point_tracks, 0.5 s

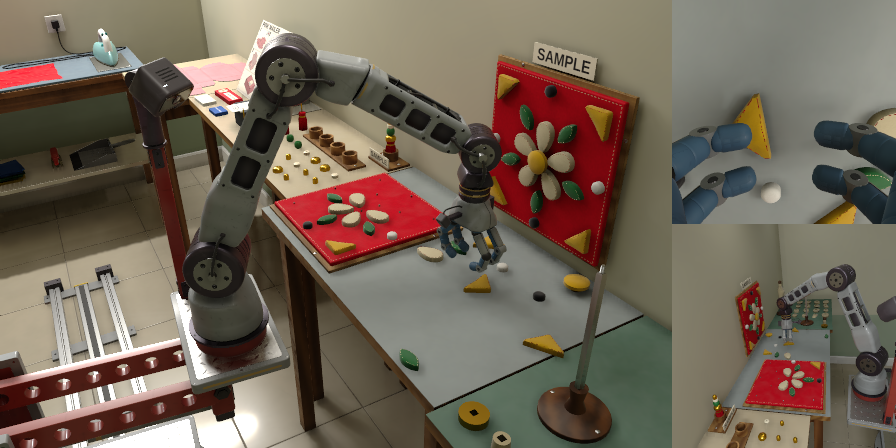R 275 76 1263, 4 87 50, -57 -39 72, 42, tips 18 -29 130, 18 29 131, -18 29 131, -18 -29 131. Base. Camera 756, -5 -87 -50
0: (472.0, 208.7, 1.203)
1: (478.9, 266.2, 1.241)
2: (457.1, 253.2, 1.286)
3: (0.018, -0.029, 0.130)
4: (0.018, 0.029, 0.131)
5: (-0.018, 0.029, 0.131)
6: (-0.018, -0.029, 0.131)
base: (0.000, 0.000, 0.000)

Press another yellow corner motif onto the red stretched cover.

0: (484.4, 226.1, 1.194)
1: (492.6, 282.9, 1.232)
2: (467.7, 270.9, 1.274)
